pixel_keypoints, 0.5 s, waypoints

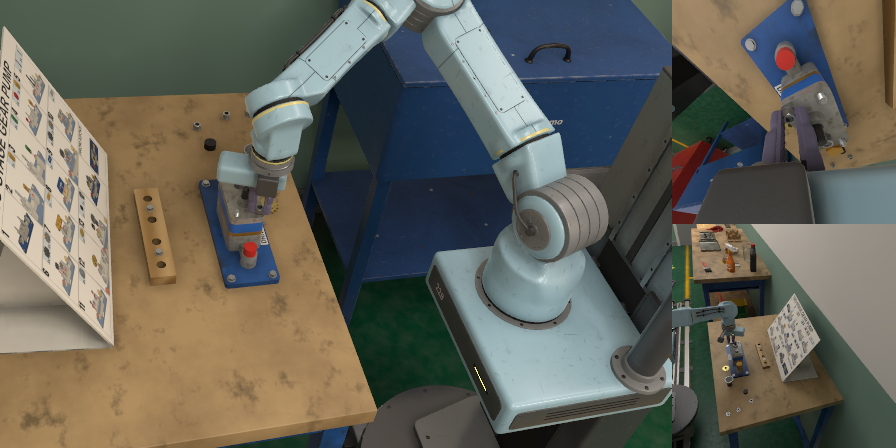R -115 -29 1396, -17 70 70, -98 -15 -9, 12. Camera 1071, 17 -70 -69

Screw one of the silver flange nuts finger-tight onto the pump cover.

R434388497428480493423468503
